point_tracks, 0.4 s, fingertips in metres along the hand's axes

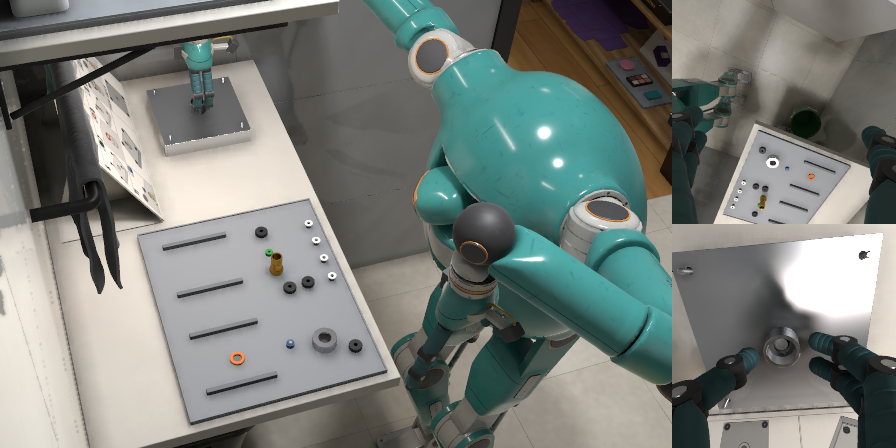R -283 -267 1956, -8 68 73, 31 71 -63, 41, tips 0 -29 146, 12 28 147, -12 29 147. L 158 169 1260, -5 67 74, -76 45 -47, 126, tips 0 75 145, 12 -74 147, -12 -74 147. Base. Camera 1350, 6 -68 -74
0: (195.8, 46.3, 1.869)
1: (194.5, 84.7, 1.975)
2: (200.8, 103.1, 1.937)
3 thumb: (0.000, -0.029, 0.146)
4 index: (0.012, 0.028, 0.147)
5 middle: (-0.012, 0.029, 0.147)
10: (467.7, 294.3, 1.171)
11: (414.2, 379.3, 1.226)
12: (491.5, 322.6, 1.294)
13 thumb: (0.000, 0.075, 0.145)
14 index: (0.012, -0.074, 0.147)
15 middle: (-0.012, -0.074, 0.147)
base: (0.000, 0.000, 0.000)

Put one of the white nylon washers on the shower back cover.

0: (205.6, 45.3, 1.828)
1: (204.2, 83.9, 1.936)
2: (211.3, 103.7, 1.896)
3 thumb: (0.000, -0.031, 0.146)
4 index: (0.012, 0.031, 0.147)
5 middle: (-0.012, 0.031, 0.147)
10: (467.9, 294.3, 1.171)
11: (414.4, 379.3, 1.225)
12: (491.6, 322.6, 1.294)
